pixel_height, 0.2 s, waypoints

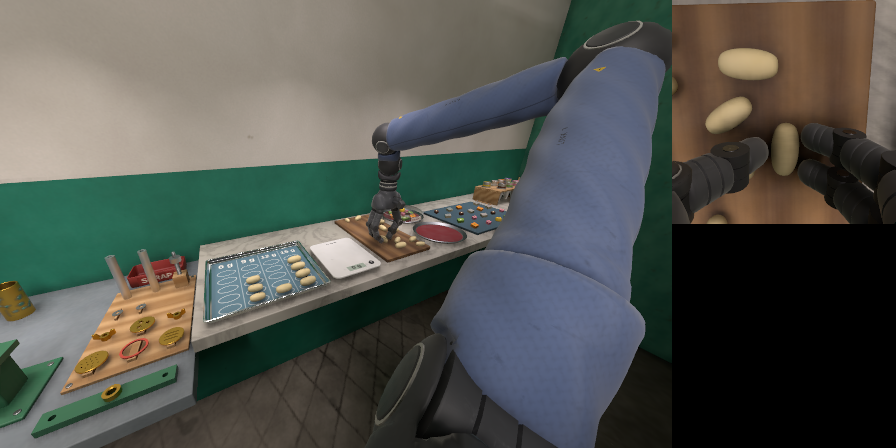R 181 365 766, 0 100 0, -92 0 -38, 23, tips 0 -24 177, 15 22 178, -15 22 179. Base. Head -56 22. Camera 406, 0 38 92, 100 0 0

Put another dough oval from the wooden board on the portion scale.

R383235039500500500477t500508500i500493500m500491499 B500501500
